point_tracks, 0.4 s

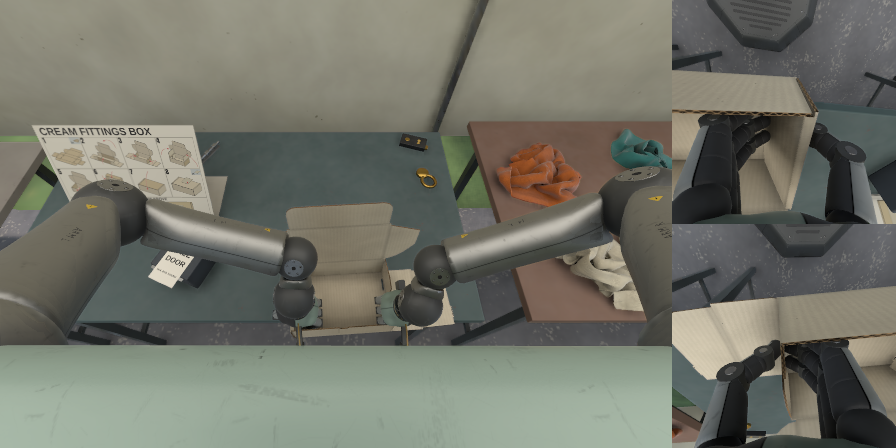R 139 218 754, -5 32 95, -100 4 -6, 0, tips 0 -9 144, 23 6 146, 0 5 146, -23 5 146. L -93 233 751, -8 43 90, -100 2 -9, 31, tips 0 25 145, 23 -24 147, 0 -23 146, -23 -23 146. Base. Head 0 60. Camera 1613, 0 -50 -87
0: (402.5, 306.5, 0.641)
1: (394.0, 309.0, 0.755)
2: (386.2, 309.4, 0.754)
3: (0.000, -0.009, 0.144)
4: (0.023, 0.006, 0.146)
5: (0.000, 0.005, 0.146)
6: (-0.023, 0.005, 0.146)
10: (296.1, 306.8, 0.643)
11: (287.9, 315.9, 0.749)
12: (308.3, 315.0, 0.753)
13: (0.000, 0.025, 0.145)
14: (0.023, -0.024, 0.147)
15: (0.000, -0.023, 0.146)
16: (-0.023, -0.023, 0.146)
base: (0.000, 0.000, 0.000)
head: (0.001, 1.048)

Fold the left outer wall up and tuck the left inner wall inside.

0: (403.4, 306.1, 0.643)
1: (394.8, 309.5, 0.757)
2: (386.9, 310.0, 0.756)
3: (0.000, 0.011, 0.133)
4: (0.023, -0.007, 0.140)
5: (0.000, -0.008, 0.139)
6: (-0.023, -0.001, 0.143)
10: (312.6, 307.2, 0.667)
11: (289.6, 316.7, 0.758)
12: (308.4, 316.7, 0.775)
13: (0.000, 0.024, 0.145)
14: (0.023, -0.023, 0.147)
16: (-0.023, -0.019, 0.146)
base: (0.000, 0.000, 0.001)
